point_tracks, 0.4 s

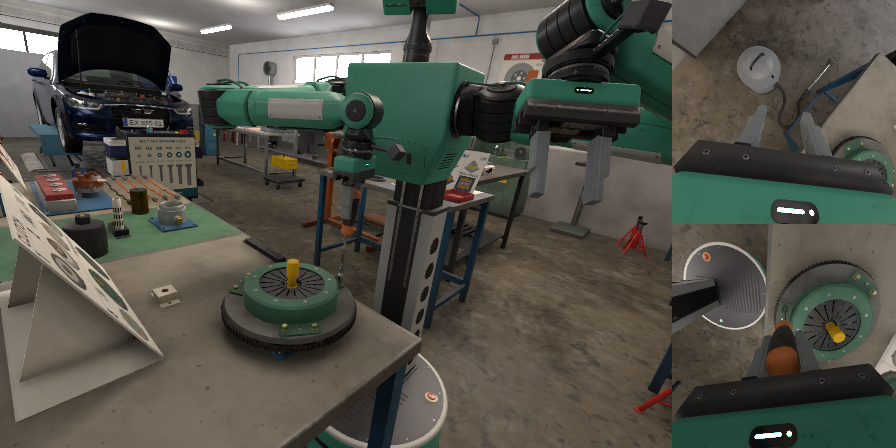R 31 -27 725, -10 94 33, -48 24 -84, 29. L 255 -39 370, -20 97 -16, -96 -16 22, 45. Base. Camera 445, 9 -94 -33
0: (356.0, 155.3, 0.685)
1: (353.9, 208.3, 0.745)
2: (344.0, 213.0, 0.704)
10: (573.0, 91.1, 0.389)
11: (531.7, 184.3, 0.377)
12: (596.6, 192.5, 0.363)
base: (0.000, 0.000, 0.000)

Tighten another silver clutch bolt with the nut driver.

0: (354.6, 155.3, 0.682)
1: (352.5, 211.1, 0.723)
2: (343.4, 210.7, 0.719)
10: (573.2, 91.1, 0.389)
11: (531.9, 184.3, 0.378)
12: (596.8, 192.6, 0.363)
